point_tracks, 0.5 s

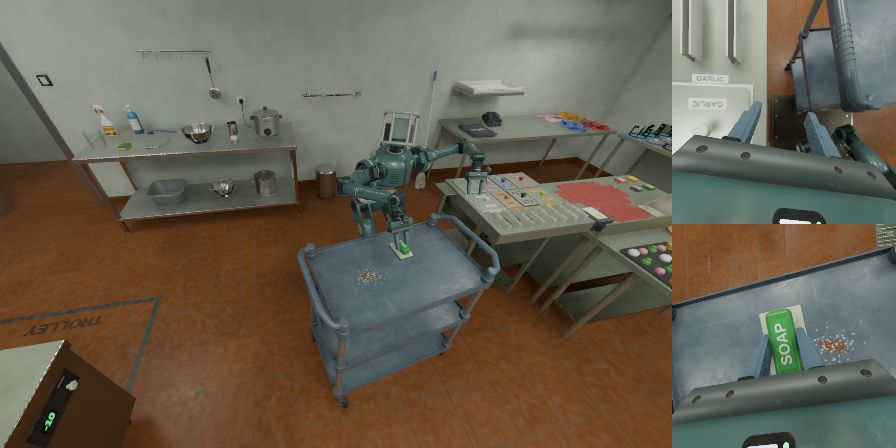R 296 97 1185, 16 96 21, -93 22 -29, 34. L 827 -188 1588, -2 98 19, -100 -1 -3, 61. Base. Camera 1882, 3 -76 -64
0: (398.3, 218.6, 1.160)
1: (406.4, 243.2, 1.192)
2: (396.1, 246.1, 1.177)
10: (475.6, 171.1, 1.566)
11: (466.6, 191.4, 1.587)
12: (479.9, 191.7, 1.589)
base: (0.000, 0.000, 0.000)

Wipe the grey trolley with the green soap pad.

0: (397.0, 224.5, 1.184)
1: (401.9, 249.4, 1.212)
2: (398.1, 250.4, 1.206)
10: (475.6, 171.1, 1.566)
11: (466.6, 191.4, 1.587)
12: (479.9, 191.6, 1.590)
